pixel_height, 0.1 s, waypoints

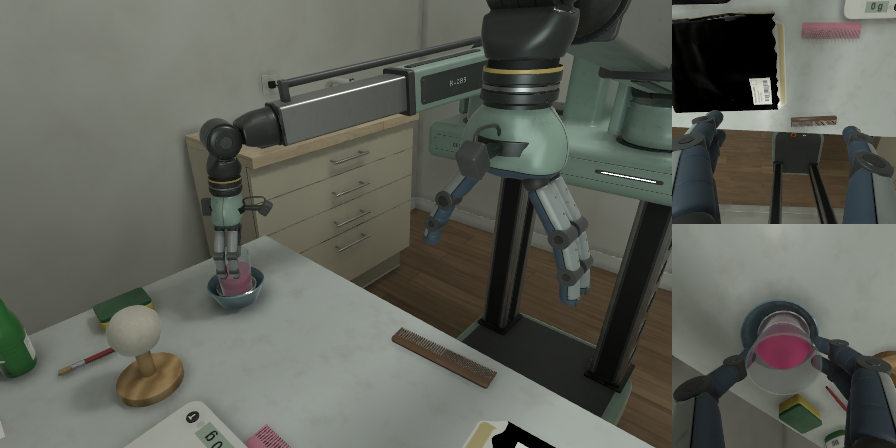R -225 417 700, -7 100 -1, 5 -1 -100, 61, tips 0 -40 145, 12 37 147, -12 38 147. L 148 216 353, 0 100 0, -68 0 73, 126, tips 0 75 145, 12 -74 147, -12 -74 147. Camera 509, -2 44 90, 100 5 0

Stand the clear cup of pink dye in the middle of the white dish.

R232262087500500500485t500514498i500489499m500488499 L495254293
